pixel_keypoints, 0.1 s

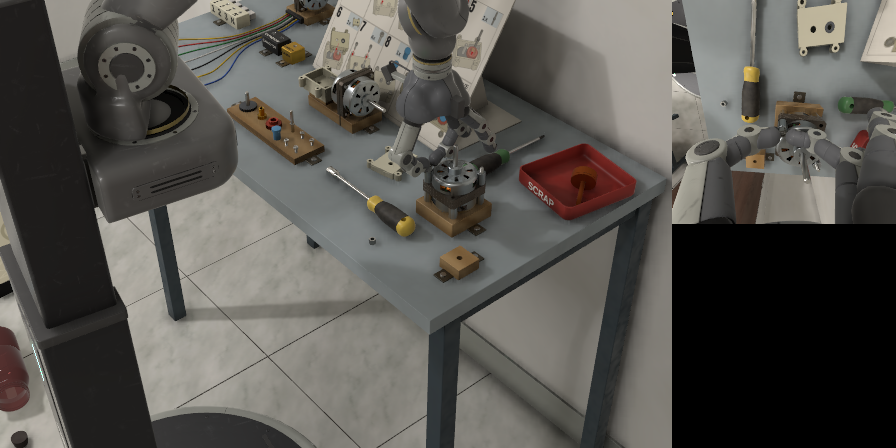R 152 -96 1628, 4 78 62, 77 -42 48, 6, tips 0 -17 158, 30 112 167, 0 12 160, -30 110 167. Camera 1046, -4 -78 -62

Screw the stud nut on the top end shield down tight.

R592317500588419498594403503t500498500i500497503m500502500r500500501
